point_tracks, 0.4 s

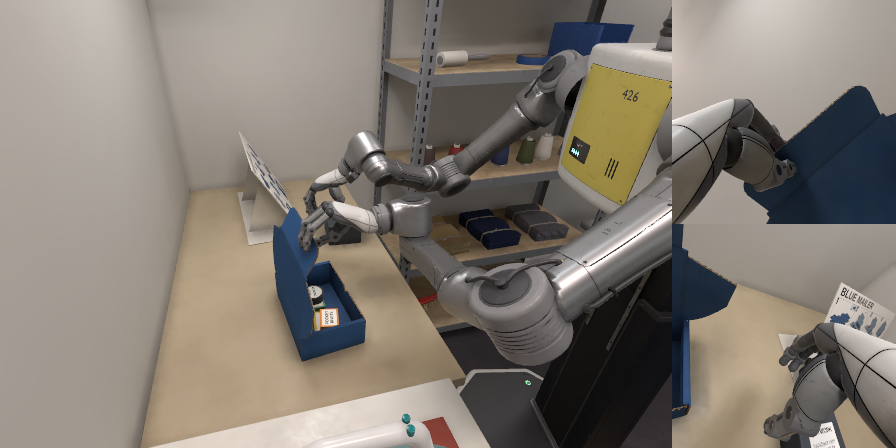R -30 -27 1075, 0 86 51, -93 -19 32, 70, tips 12 8 134, 25 94 136, 7 94 135, -11 94 132. L -60 40 786, -74 66 15, 65 63 43, 0, tips 17 -44 133, 22 -58 136, 7 -56 134, -11 -53 131. Base. Camera 700, 0 -86 -51
0: (323.9, 175.2, 1.014)
1: (339.1, 216.4, 1.061)
2: (310.4, 210.7, 1.090)
3: (0.012, 0.008, 0.134)
4: (0.025, 0.094, 0.136)
5: (0.007, 0.094, 0.135)
6: (-0.011, 0.094, 0.132)
10: (348.5, 204.1, 0.768)
11: (309.6, 244.8, 0.791)
12: (303.2, 239.1, 0.782)
13: (0.017, -0.044, 0.133)
14: (0.022, -0.058, 0.136)
15: (0.007, -0.056, 0.134)
16: (-0.011, -0.053, 0.131)
base: (0.000, 0.000, 0.000)

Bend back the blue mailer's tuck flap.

0: (323.9, 175.2, 1.014)
1: (339.2, 216.4, 1.061)
2: (310.4, 210.7, 1.090)
3: (0.012, 0.007, 0.134)
6: (-0.011, 0.095, 0.132)
10: (352.1, 206.9, 0.774)
11: (311.5, 245.9, 0.793)
12: (305.4, 239.9, 0.785)
13: (0.016, -0.072, 0.119)
14: (0.021, -0.040, 0.127)
15: (0.006, -0.049, 0.131)
16: (-0.011, -0.048, 0.128)
